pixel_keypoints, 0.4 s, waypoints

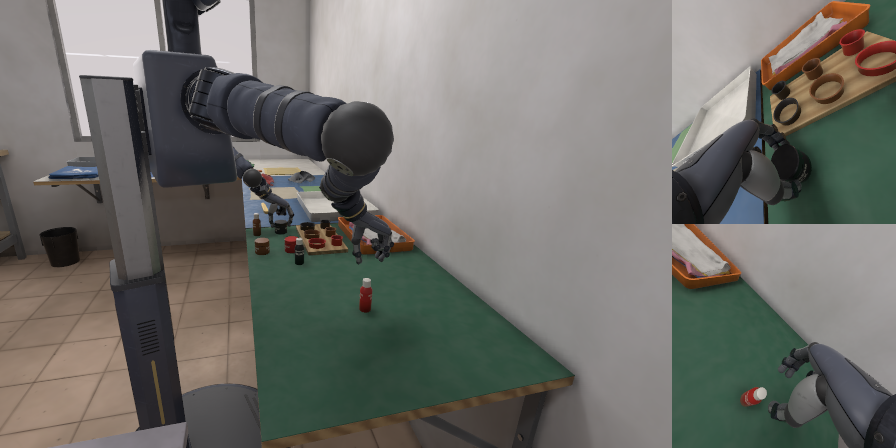R 85 83 891, -3 95 32, 90 -11 41, 44, tips 15 18 124, 23 76 125, 6 77 126, -10 40 66, -21 39 60. L -230 -1 1466, -3 95 32, -91 11 -41, 49, tips 15 -14 125, 23 -79 126, 6 -77 126, -10 -40 66, -21 -39 60. Base. Camera 522, 3 -95 -33

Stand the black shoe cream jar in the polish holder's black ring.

R535480500520550498544545502t500499500i500500500m500500499r500500500l500500500 L444456500438499502450497498t500490499i500505499m500506499r500500498l501500500
